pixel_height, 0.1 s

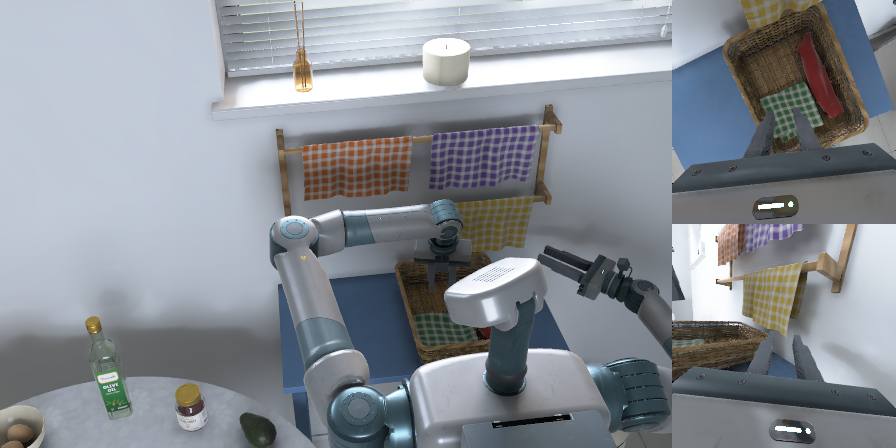R 499 1244 1556, -80 -9 59, 60 0 80, 33. L 203 1202 1395, 4 96 26, 99 0 -17, 35. Base. Camera 1364, -3 58 81, 100 5 0

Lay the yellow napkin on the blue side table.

L433282170507511496500 B500500500
